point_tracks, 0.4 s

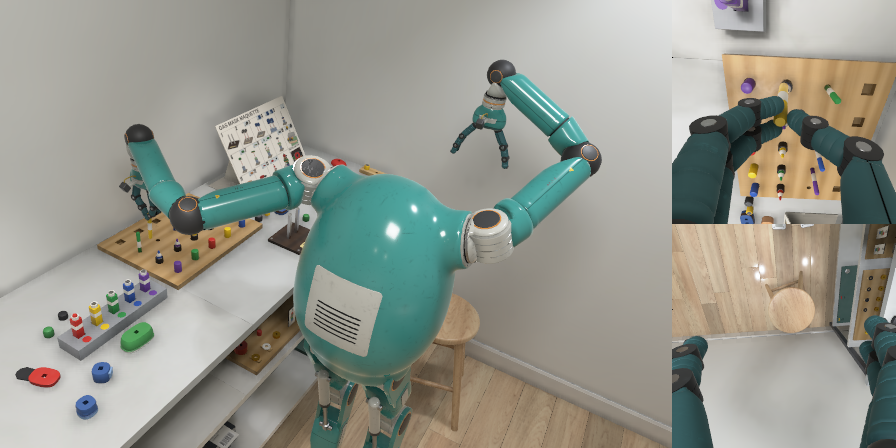R 406 -194 1582, -10 83 55, -85 -36 39, 126, tips 0 -75 146, 12 74 147, -12 74 147. L -540 -33 1612, -8 84 54, -86 -33 38, 2, tips 0 11 145, 12 -8 146, -12 -9 147. Base. Camera 1896, 9 -83 -55
0: (489.4, 114.3, 1.517)
1: (503.9, 162.3, 1.553)
2: (454.8, 146.4, 1.611)
3: (0.000, -0.075, 0.146)
4: (0.012, 0.074, 0.147)
5: (-0.012, 0.074, 0.147)
10: (142.8, 174.7, 1.547)
11: (144.4, 210.4, 1.616)
12: (150.0, 212.9, 1.608)
13: (0.000, 0.011, 0.145)
14: (0.012, -0.008, 0.146)
15: (-0.012, -0.009, 0.147)
base: (0.000, 0.000, 0.000)

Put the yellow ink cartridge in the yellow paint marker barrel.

0: (489.4, 114.3, 1.517)
1: (503.9, 162.3, 1.553)
2: (454.8, 146.3, 1.611)
10: (122.0, 190.0, 1.465)
11: (124.6, 227.1, 1.534)
12: (130.1, 229.6, 1.526)
13: (0.000, 0.010, 0.144)
15: (-0.012, -0.008, 0.146)
